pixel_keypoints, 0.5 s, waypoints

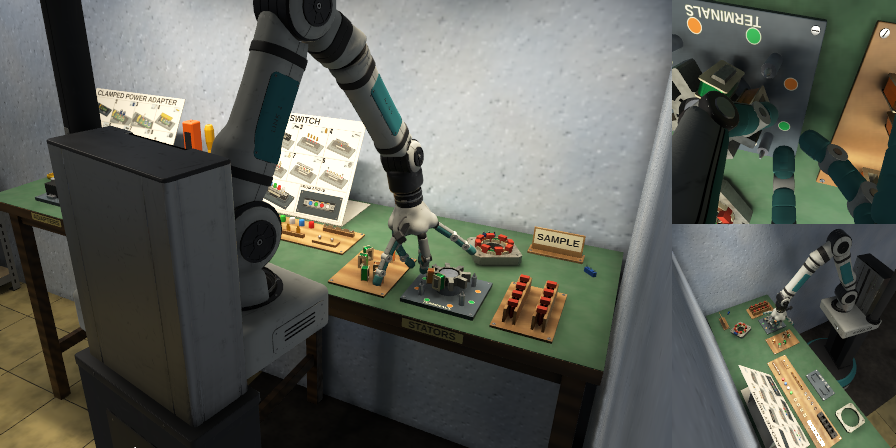R 184 87 1254, 20 89 41, -26 -35 90, 26, tips 0 -21 146, 109 -35 132, 12 16 146, -13 17 147, -110 -36 131. Base. Camera 644, 0 -92 -40

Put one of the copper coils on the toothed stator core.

R576481498589561496580547500t500497500i503499497m500500500r500501499l498500499 B500500500
